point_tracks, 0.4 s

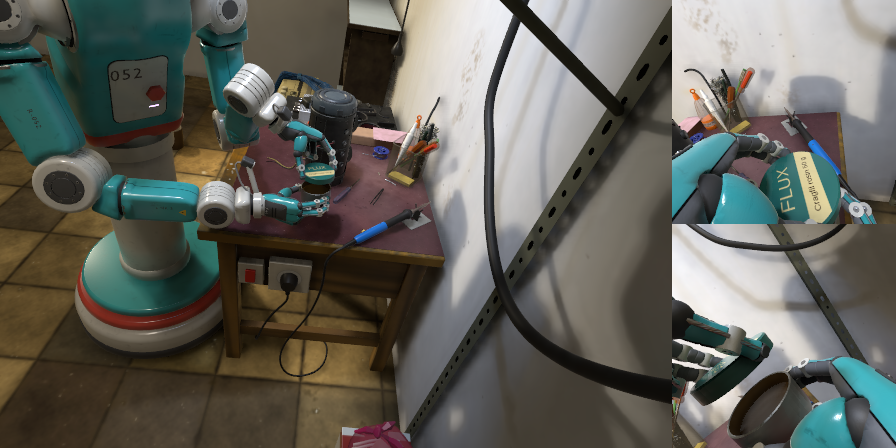R -39 -53 668, 69 -39 61, 71 52 -47, 46, tips 9 4 82, 15 59 83, 4 60 83, -7 28 37, -14 28 33. L -31 -90 642, 23 96 17, -80 29 -52, 49, tips 10 -2 82, 15 -61 83, 4 -61 83, -7 -29 37, -14 -28 33. Camera 928, 14 -76 -64
0: (257.1, 218.9, 0.595)
1: (300.3, 183.6, 0.683)
2: (326.1, 201.9, 0.653)
3: (0.009, 0.004, 0.082)
4: (0.015, 0.059, 0.083)
5: (0.004, 0.060, 0.083)
6: (-0.007, 0.028, 0.037)
7: (-0.014, 0.028, 0.033)
10: (298.9, 97.0, 0.621)
11: (298.9, 174.0, 0.624)
12: (333.1, 165.2, 0.660)
13: (0.010, -0.002, 0.082)
14: (0.015, -0.061, 0.083)
15: (0.004, -0.061, 0.083)
16: (-0.007, -0.029, 0.037)
17: (-0.014, -0.028, 0.033)

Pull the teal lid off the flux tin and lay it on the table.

0: (245.2, 224.4, 0.581)
1: (293.7, 189.4, 0.666)
2: (313.7, 204.6, 0.643)
3: (0.013, 0.034, 0.076)
4: (0.015, 0.045, 0.082)
5: (0.003, 0.044, 0.080)
10: (309.8, 99.5, 0.638)
11: (316.4, 173.4, 0.645)
12: (340.7, 165.7, 0.676)
13: (0.012, -0.038, 0.073)
14: (0.014, -0.041, 0.082)
15: (0.004, -0.044, 0.080)
16: (-0.007, -0.028, 0.037)
